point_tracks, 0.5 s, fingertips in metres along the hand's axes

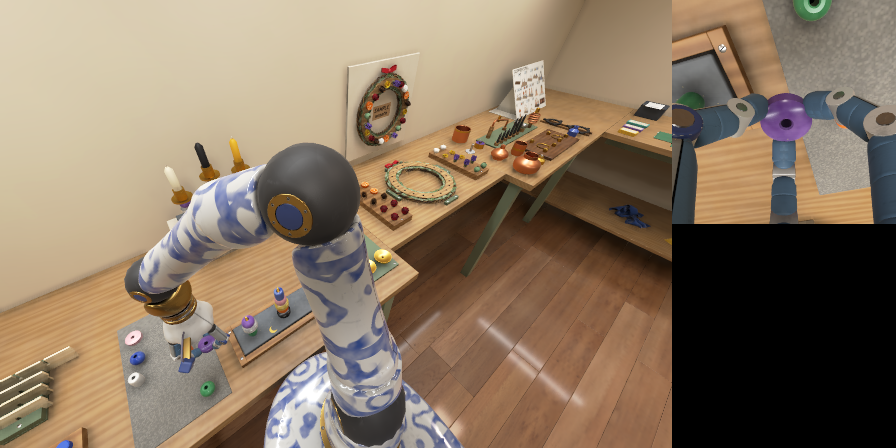R -289 266 584, -2 72 69, -99 -11 9, 28, tips 0 -20 145, 20 12 146, -19 11 146. Base. Camera 682, 0 -72 -69
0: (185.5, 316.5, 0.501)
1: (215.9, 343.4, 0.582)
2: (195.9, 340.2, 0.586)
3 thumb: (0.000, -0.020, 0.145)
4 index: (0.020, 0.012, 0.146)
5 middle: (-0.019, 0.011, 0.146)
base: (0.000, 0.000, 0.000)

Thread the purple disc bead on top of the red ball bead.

0: (227.6, 271.4, 0.502)
1: (249.7, 303.3, 0.585)
2: (235.3, 302.8, 0.585)
3 thumb: (0.000, 0.006, 0.129)
4 index: (-0.016, -0.009, 0.118)
5 middle: (0.017, -0.010, 0.117)
